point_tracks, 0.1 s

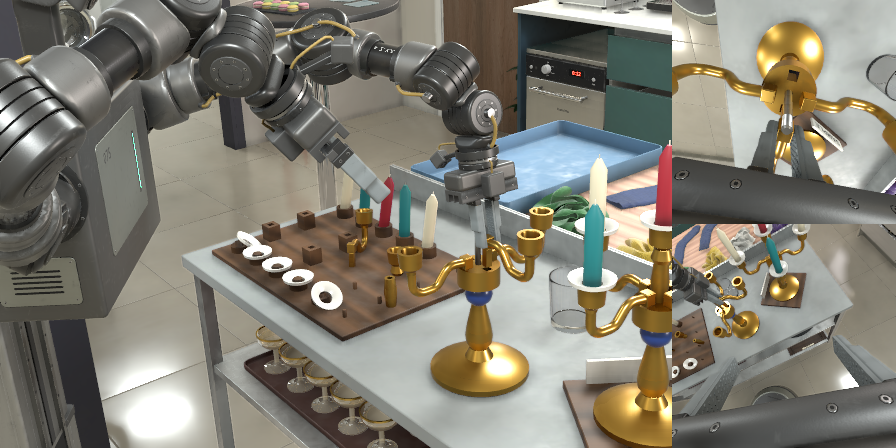R 25 -62 1086, 61 57 54, 36 41 -84, 110. L 249 24 1516, 16 96 22, 88 -24 41, 17. Camera 889, -7 -92 -39
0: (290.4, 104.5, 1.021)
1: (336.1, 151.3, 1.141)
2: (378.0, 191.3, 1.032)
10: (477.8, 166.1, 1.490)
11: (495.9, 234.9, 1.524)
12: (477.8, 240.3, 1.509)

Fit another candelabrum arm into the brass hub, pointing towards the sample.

0: (289.0, 105.3, 1.020)
1: (335.0, 151.8, 1.139)
2: (376.8, 192.1, 1.030)
10: (477.1, 166.5, 1.489)
11: (493.7, 235.9, 1.521)
12: (479.1, 240.3, 1.509)
